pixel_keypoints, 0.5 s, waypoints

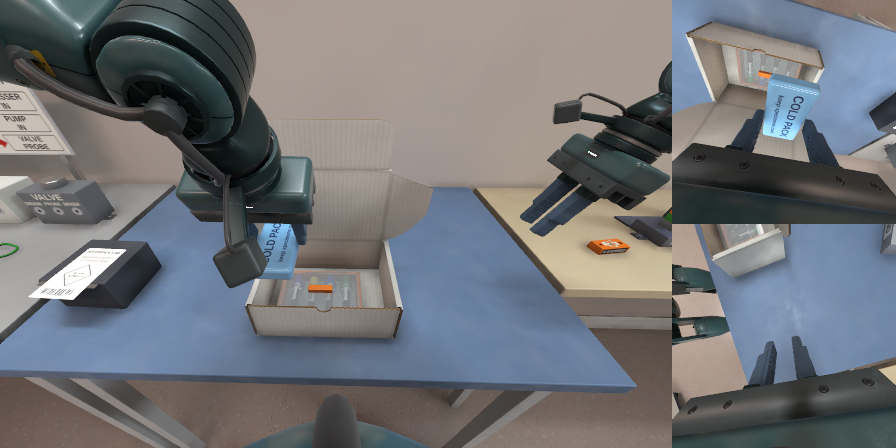R 312 -4 377, -36 72 60, 12 -60 79, 23. L -77 13 314, 0 46 89, -100 -3 2, 54. Base. Head 0 37. Camera 1251, 0 -80 -60

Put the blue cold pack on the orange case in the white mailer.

R779392501706507501691483501 L527486841498538736540540738 B500500500
